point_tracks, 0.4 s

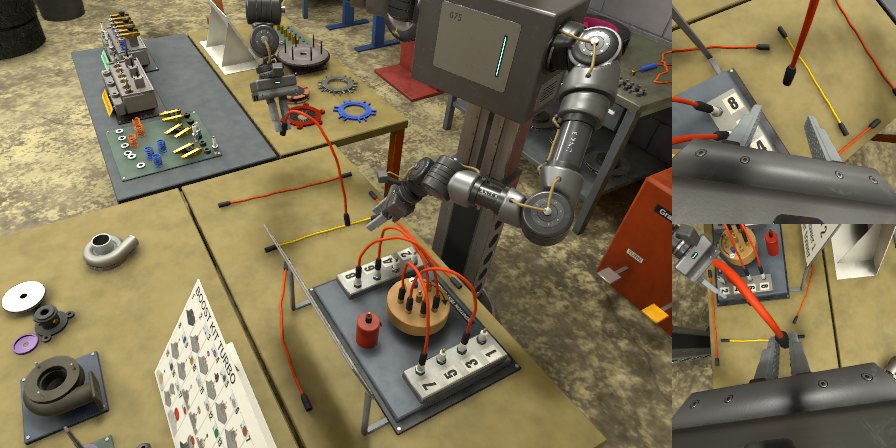R -137 -252 1280, 19 95 23, -84 28 -47, 15. L 104 -16 1344, -59 47 66, 29 -63 72, 61. Base. Camera 1876, 2 -74 -68
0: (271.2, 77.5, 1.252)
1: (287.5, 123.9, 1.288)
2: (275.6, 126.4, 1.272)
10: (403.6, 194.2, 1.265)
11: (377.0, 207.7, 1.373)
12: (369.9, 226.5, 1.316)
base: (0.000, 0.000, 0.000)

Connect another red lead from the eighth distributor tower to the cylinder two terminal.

0: (270.8, 77.6, 1.253)
1: (284.8, 124.4, 1.285)
2: (277.8, 126.0, 1.276)
10: (378.1, 194.8, 1.291)
11: (353.8, 211.1, 1.392)
12: (348.3, 225.1, 1.349)
